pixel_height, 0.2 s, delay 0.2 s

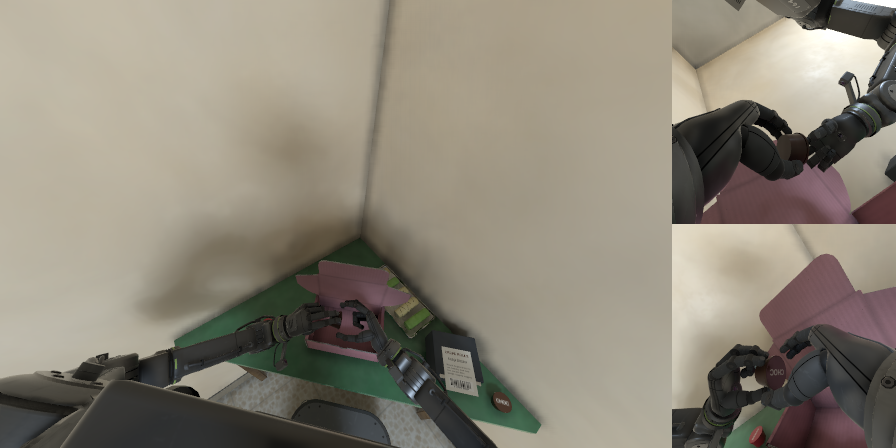R 17 585 207, -98 10 19, 16 -26 95, 58, tips 13 4 105, 20 75 105, 5 74 105, -8 34 55, -18 33 50. L -7 578 207, 94 21 27, -24 96 11, 34, tips 13 -13 104, 20 -61 105, 5 -60 105, -9 -34 50, -18 -34 46. Base. Camera 771, 0 73 68, 100 0 0

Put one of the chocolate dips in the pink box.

R338318188500500500501t499500500i500499500m500499500r500500500l500500500 L332318192500500500485t501493499i500504499m500503499r500500500l500500500
